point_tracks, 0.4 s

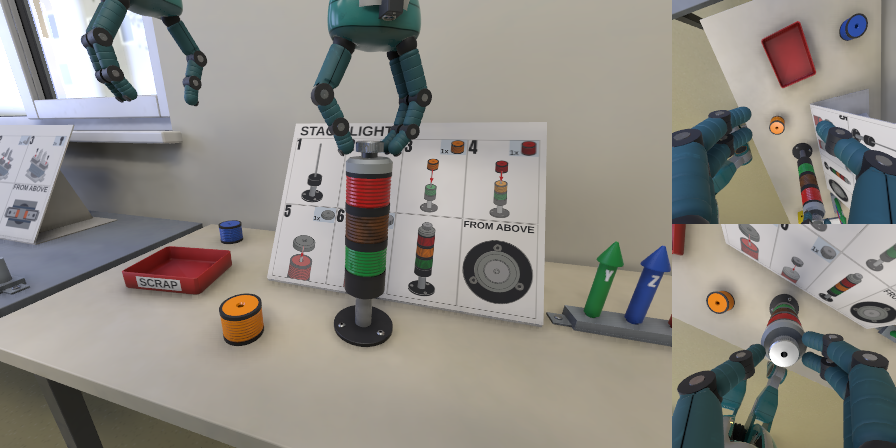R 37 -92 300, 0 94 33, 97 -8 24, 36, tips 0 -27 145, 12 26 147, -12 26 147. L -231 -175 363, 0 95 32, 58 -26 77, 64, tips 0 41 146, 12 -40 146, -12 -40 146. Base. Head 17 19. Camera 255, 0 -95 -32
0: (374.2, 5.9, 0.261)
1: (344.2, 138.9, 0.294)
2: (392.1, 138.5, 0.307)
3: (0.000, -0.027, 0.145)
4: (0.012, 0.026, 0.147)
5: (-0.012, 0.026, 0.147)
10: (137.9, -23.4, 0.324)
11: (190.0, 92.8, 0.395)
12: (121.1, 85.7, 0.331)
13: (0.000, 0.041, 0.146)
14: (0.012, -0.040, 0.146)
15: (-0.012, -0.040, 0.146)
base: (0.000, 0.000, 0.000)
head: (0.297, 0.330)

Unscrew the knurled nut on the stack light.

0: (373.4, 4.9, 0.261)
1: (349.8, 137.2, 0.312)
2: (387.4, 138.2, 0.290)
3: (0.000, -0.022, 0.145)
4: (0.012, 0.021, 0.147)
5: (-0.012, 0.019, 0.147)
10: (137.4, -24.4, 0.324)
11: (189.8, 92.0, 0.395)
12: (120.6, 84.9, 0.330)
